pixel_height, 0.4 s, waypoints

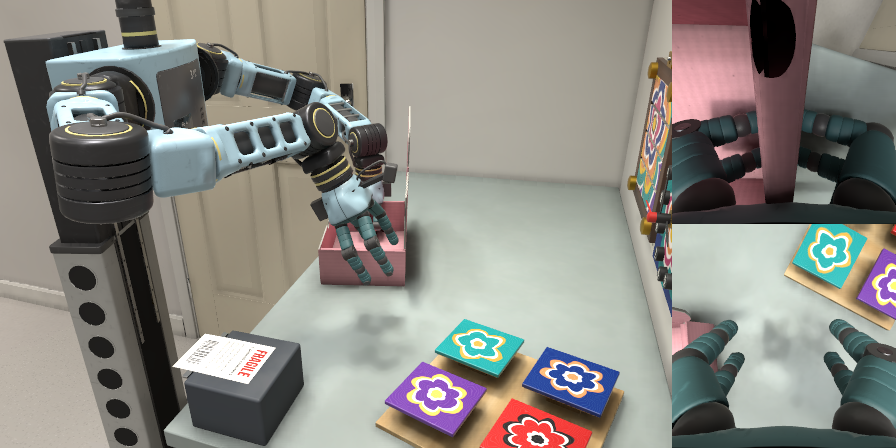R 48 380 733, 45 89 -9, -18 -1 -98, 85, tips 19 -51 131, 19 50 131, -19 51 131, -19 -51 131. L 56 520 1121, 1 100 0, 11 0 99, 5, tips 19 9 106, 19 -12 105, -19 -13 105, -19 8 105. Base. Camera 517, -2 40 91, 100 5 0

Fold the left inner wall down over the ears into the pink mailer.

R395264131499510497505t500498500i500503500m500502500r500498500 L371232000500500500504t500502500i500498500m500498500r500502500 B500500500
